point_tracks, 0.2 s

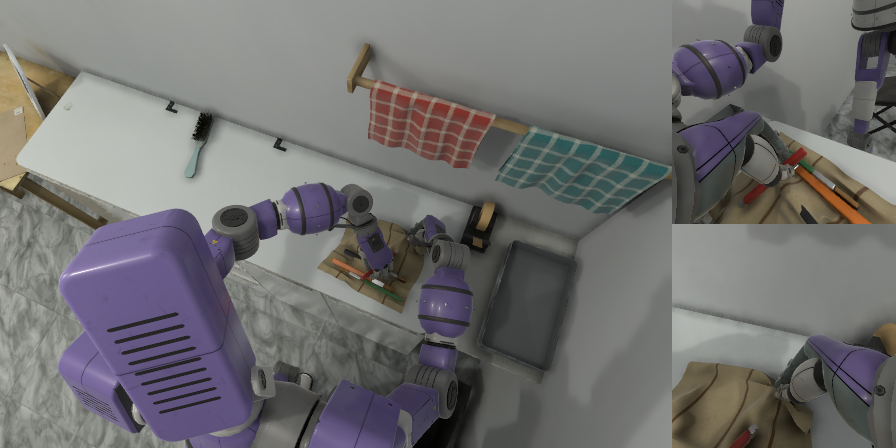R 209 33 1186, -41 26 87, 40 -81 43, 0, tips 14 41 125, 20 52 126, 4 51 125, -12 47 122. L 95 124 1145, 1 51 86, -56 -70 43, 5, tips 16 -37 124, 21 -58 125, 4 -57 125, -13 -55 121. Base. Camera 1965, -8 -36 -93
0: (437.9, 223.6, 1.081)
1: (409.7, 237.8, 1.181)
2: (412.0, 231.9, 1.190)
3: (0.014, 0.041, 0.125)
4: (0.020, 0.052, 0.126)
5: (0.004, 0.051, 0.125)
6: (-0.012, 0.047, 0.122)
10: (373.7, 248.7, 1.042)
11: (368.0, 266.0, 1.150)
12: (373.7, 273.1, 1.139)
13: (0.016, -0.037, 0.124)
14: (0.021, -0.058, 0.125)
15: (0.004, -0.057, 0.125)
16: (-0.013, -0.055, 0.121)
base: (0.000, 0.000, 0.000)

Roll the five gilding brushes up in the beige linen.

0: (437.9, 223.6, 1.081)
1: (409.7, 237.9, 1.181)
2: (412.1, 231.8, 1.190)
3: (0.017, 0.061, 0.117)
4: (0.020, 0.039, 0.121)
5: (0.005, 0.046, 0.123)
10: (373.5, 249.0, 1.041)
11: (368.4, 267.0, 1.148)
12: (372.9, 272.7, 1.140)
13: (0.016, -0.052, 0.119)
14: (0.020, -0.049, 0.122)
15: (0.004, -0.054, 0.123)
16: (-0.013, -0.054, 0.120)
